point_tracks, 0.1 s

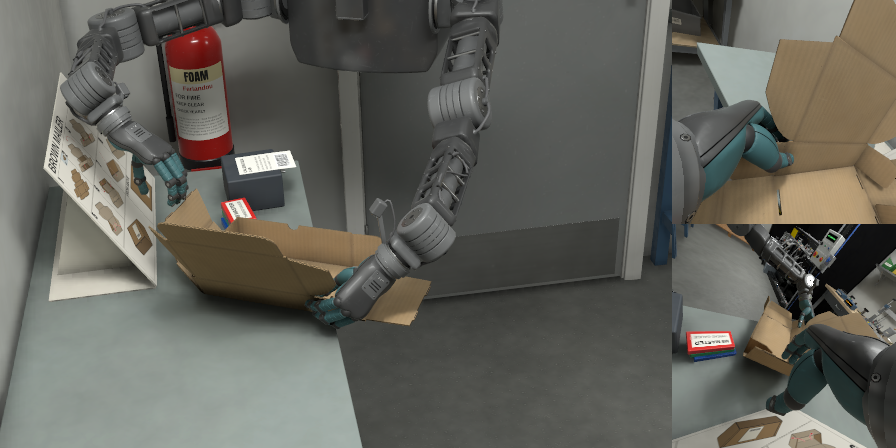R -314 -60 1964, 11 87 48, 87 14 -47, 66, tips 16 6 124, 21 87 125, 4 87 125, -13 88 122. L -33 129 1816, -70 24 68, 32 -74 59, 3, tips 15 -36 124, 21 -55 125, 4 -51 126, -13 -52 122. Base. Camera 1897, -5 -86 -51
0: (147.8, 129.4, 1.907)
1: (141.9, 187.0, 1.984)
2: (180.0, 193.1, 1.944)
3: (0.016, 0.006, 0.124)
4: (0.021, 0.087, 0.125)
5: (0.004, 0.087, 0.125)
6: (-0.013, 0.088, 0.122)
10: (366.7, 285.6, 1.735)
11: (317.4, 295.0, 1.823)
12: (312.9, 305.5, 1.809)
13: (0.015, -0.036, 0.124)
14: (0.021, -0.055, 0.125)
15: (0.004, -0.051, 0.126)
16: (-0.013, -0.052, 0.122)
base: (0.000, 0.000, 0.000)

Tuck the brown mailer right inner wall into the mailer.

10: (368.3, 283.1, 1.740)
11: (318.3, 295.1, 1.826)
12: (314.2, 304.0, 1.813)
13: (0.015, -0.040, 0.124)
14: (0.021, -0.052, 0.125)
15: (0.004, -0.051, 0.125)
16: (-0.013, -0.050, 0.122)
